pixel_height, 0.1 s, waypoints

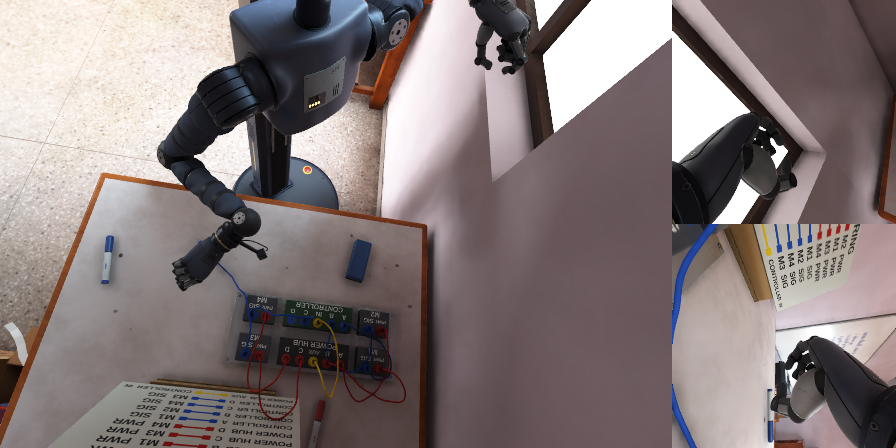R -251 957 210, -73 68 -3, -25 -31 -92, 12, tips 18 28 106, 17 66 107, 6 44 74, -10 41 66, -21 39 60. L 411 507 544, 31 87 -39, -54 50 67, 12, tips 17 -28 106, 17 -66 108, 6 -43 74, -10 -40 66, -21 -39 60. Base. Camera 1044, 15 92 36, 99 -16 0

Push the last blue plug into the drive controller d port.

R186261083512509499501t500500500i500500500m500500500r500500500l499500498 L496072537500500500499t500500500i500500500m500500500r500500500l500500501 B500500500
